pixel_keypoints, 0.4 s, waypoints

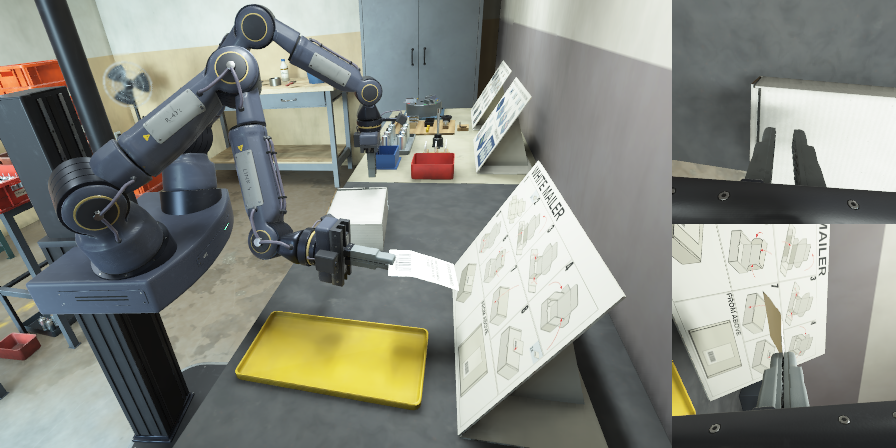R 86 62 657, 92 15 -36, -4 -88 -47, 0. L 105 -151 1132, 10 88 46, -17 47 -87, 16. Base. Camera 541, -9 -88 -46

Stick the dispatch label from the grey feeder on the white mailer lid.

R467488683520504692519491695 L533359500 B500500500
